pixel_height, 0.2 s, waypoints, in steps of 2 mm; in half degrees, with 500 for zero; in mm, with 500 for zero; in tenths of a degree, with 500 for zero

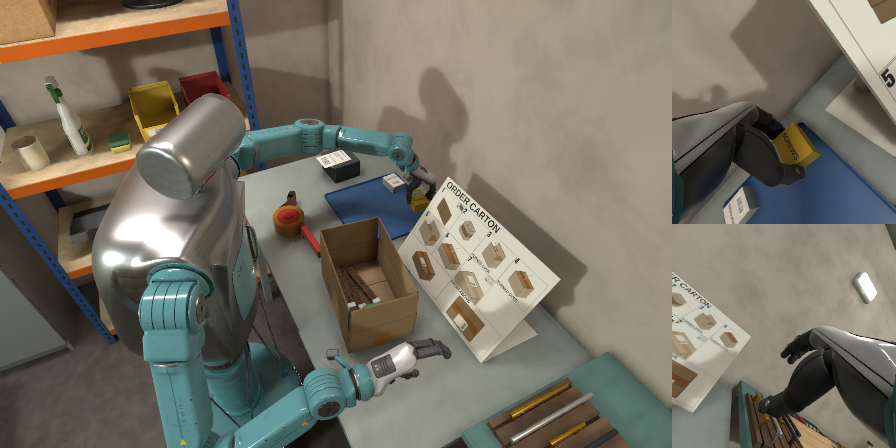R 169 785 409, 76 60 24, 59 -80 14, 70, tips 15 4 125, 21 89 125, 4 90 125. L 255 913 1053, -14 99 -7, -94 -15 -29, 46, tips 15 -16 124, 21 -77 126, 4 -77 125. Base. Camera 1795, -1 70 72, 100 2 0

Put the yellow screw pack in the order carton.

R427361505500500500501i500500500m500501501 L412197461495500501485t504460487i499528493m501516496 B500500500
